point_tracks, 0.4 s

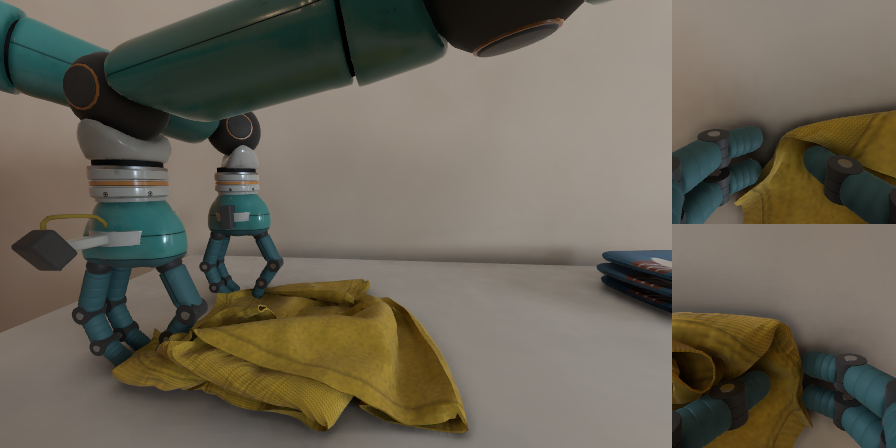R -187 123 270, 0 99 14, -99 -1 11, 19, tips 0 -17 142, 12 19 145, -12 18 144. L -141 100 416, 1 99 17, 100 1 -10, 25, tips 0 21 144, 12 -21 146, -12 -22 146. Base. Head 6 9. Camera 977, 0 -99 -15
0: (135.3, 227.5, 0.254)
1: (165.9, 347.3, 0.268)
2: (130.6, 344.9, 0.272)
3: (0.000, -0.017, 0.142)
4: (0.012, 0.019, 0.145)
5: (-0.012, 0.018, 0.144)
10: (238.4, 210.5, 0.396)
11: (257.8, 288.5, 0.414)
12: (229.6, 287.5, 0.418)
13: (0.000, 0.021, 0.144)
14: (0.012, -0.021, 0.146)
15: (-0.012, -0.022, 0.146)
base: (0.000, 0.000, 0.000)
head: (0.098, 0.149)

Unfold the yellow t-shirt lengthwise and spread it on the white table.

0: (139.8, 230.0, 0.253)
1: (169.4, 349.8, 0.268)
2: (134.3, 347.2, 0.272)
3: (0.000, -0.017, 0.145)
4: (0.012, 0.016, 0.147)
5: (-0.012, 0.016, 0.146)
10: (241.2, 212.7, 0.396)
11: (257.1, 290.5, 0.414)
12: (234.5, 289.6, 0.418)
13: (0.000, 0.016, 0.146)
14: (0.012, -0.015, 0.147)
15: (-0.012, -0.016, 0.146)
